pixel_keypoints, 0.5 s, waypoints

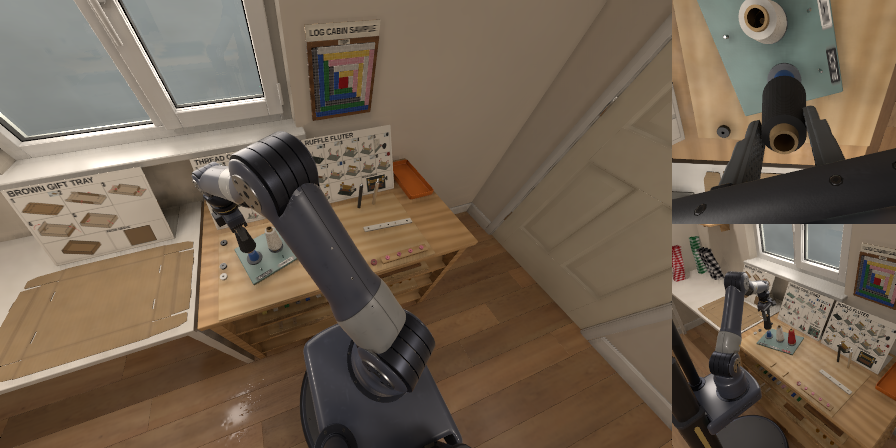R -312 27 735, -1 62 78, 62 62 -48, 38. Base. Camera 1533, 0 -63 -78

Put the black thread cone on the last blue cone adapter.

R397490560406517548412529556 B500500500
